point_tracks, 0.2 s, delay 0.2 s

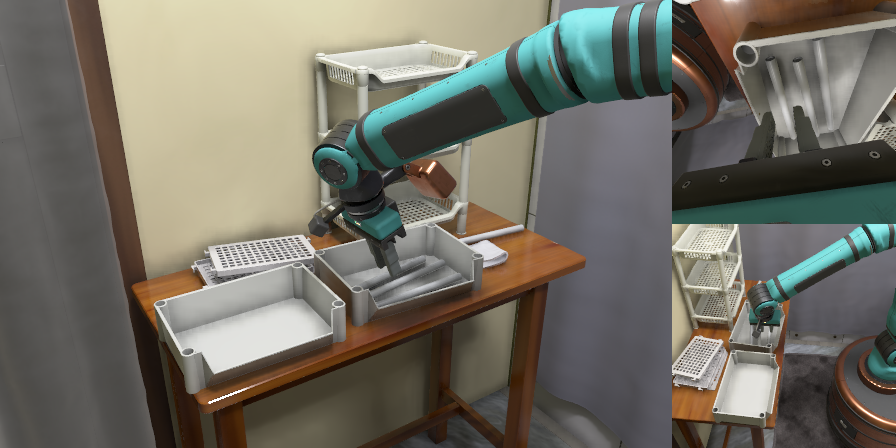R 88 68 1072, 32 77 55, -53 -34 78, 25. Camera 598, -3 -91 -42
0: (366.2, 207.6, 1.005)
1: (394.8, 268.3, 1.054)
2: (379.2, 258.0, 1.089)

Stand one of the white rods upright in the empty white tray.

0: (369.3, 217.1, 1.013)
1: (397.6, 277.0, 1.061)
2: (382.0, 266.5, 1.096)
